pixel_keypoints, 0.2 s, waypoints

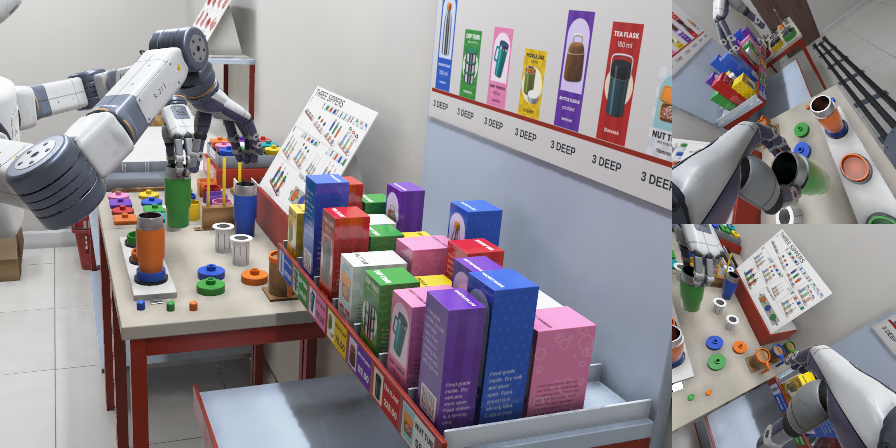R -204 -110 1364, -5 95 30, 59 -21 78, 96, tips 15 -12 123, 21 106 124, 4 106 125, -13 107 122, -28 104 102. L -348 -122 1712, -5 95 30, -54 -27 79, 43, tips 16 -18 124, 24 -75 125, 6 -76 125, -10 -42 56, -22 -42 51. Base. Camera 1471, 5 -95 -29

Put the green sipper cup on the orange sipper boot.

R383302500t500500500i500500500m500500500r500500500l500500500 L318345484316423482323431488t503471493i498515497m500514496r500500500l501501501 B500500500
